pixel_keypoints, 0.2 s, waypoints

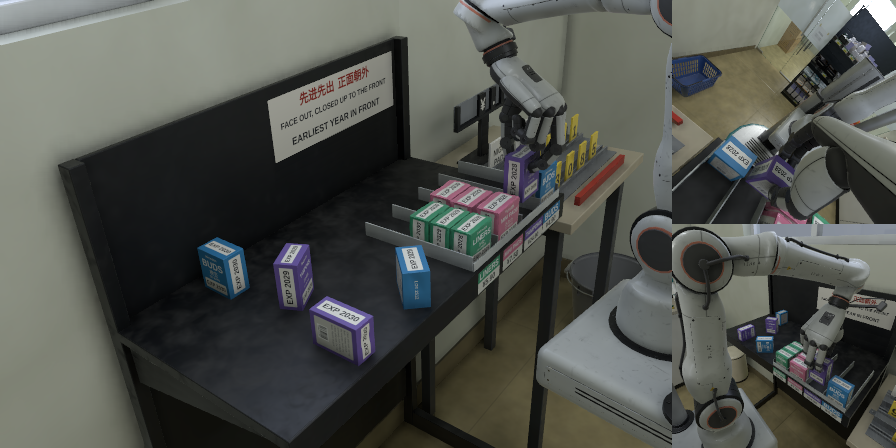R 367 -130 1260, -8 88 46, 78 34 -52, 33, tips 21 38 177, 34 93 178, 8 92 178, -14 57 92, -30 56 83. Base. Camera 651, -8 -87 -48

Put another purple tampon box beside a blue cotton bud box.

R698335512676418508693426515t500503499i499497499m501498499r500500500l501500499
